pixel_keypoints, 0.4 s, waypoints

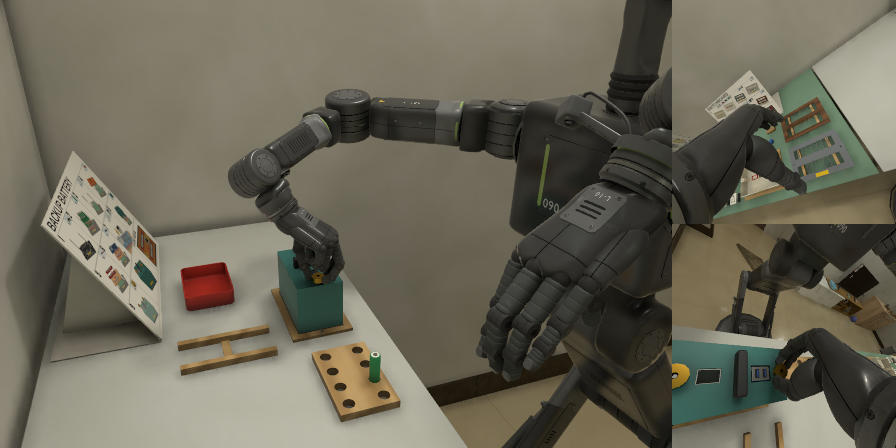R -33 93 1001, 1 91 42, 98 8 -18, 16, tips 15 30 124, 24 60 125, 6 62 125, -10 43 56, -22 42 51. L 184 95 478, 1 91 42, 91 -18 38, 96, tips 15 12 123, 21 -106 124, 4 -106 125, -13 -107 122, -28 -104 102. Base. Camera 627, 0 -91 -42

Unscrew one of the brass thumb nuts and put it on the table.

R480485500471570503492575497t500498500i500502500m500502500r500500500l500500500 L728472500752634500653685499 B500500500
